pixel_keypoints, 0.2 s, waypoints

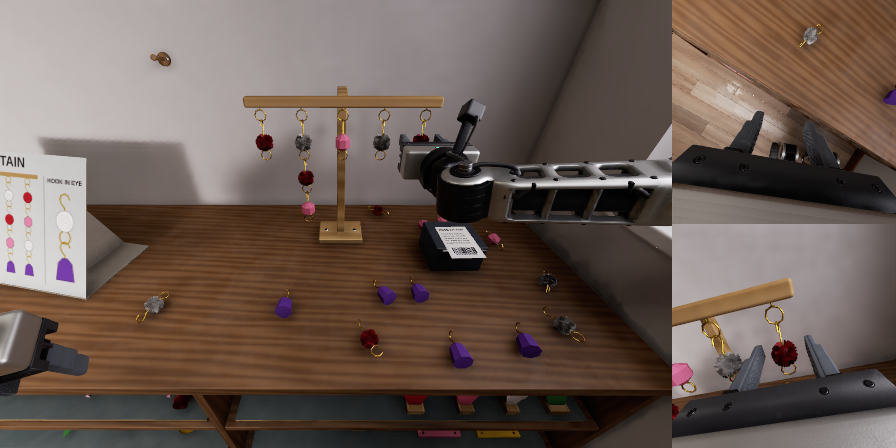R 162 -159 510, 0 -58 82, 100 0 0, 56. L -338 173 306, -11 58 81, 94 -19 27, 56. Base. Head -19 35. Camera 1249, 0 -82 -58

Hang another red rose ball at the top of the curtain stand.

R603413500561375500605375500 L114695500 B500500500
